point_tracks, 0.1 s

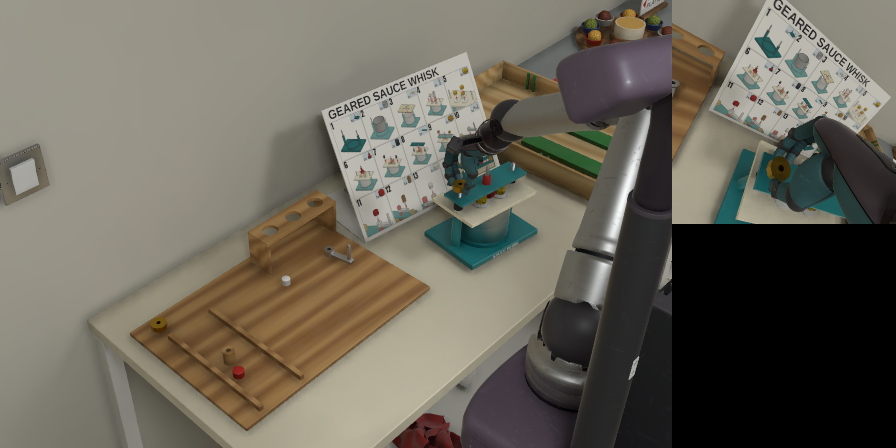R 253 -82 1837, 1 78 62, -46 -55 70, 23, tips 15 26 124, 24 64 125, 6 64 125, -10 42 56, -22 41 51. Base. Camera 1248, -1 -79 -62
0: (464.1, 132.3, 1.762)
1: (465.4, 187.9, 1.822)
2: (453.5, 177.0, 1.852)
3: (0.015, 0.026, 0.124)
4: (0.024, 0.064, 0.125)
5: (0.006, 0.064, 0.125)
6: (-0.010, 0.042, 0.056)
7: (-0.022, 0.041, 0.051)
base: (0.000, 0.000, 0.000)

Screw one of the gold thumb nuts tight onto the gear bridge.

0: (463.9, 134.9, 1.766)
1: (463.1, 188.4, 1.831)
2: (455.4, 181.2, 1.850)
3: (0.017, 0.043, 0.119)
4: (0.023, 0.055, 0.122)
5: (0.006, 0.057, 0.122)
6: (-0.011, 0.043, 0.056)
7: (-0.021, 0.041, 0.051)
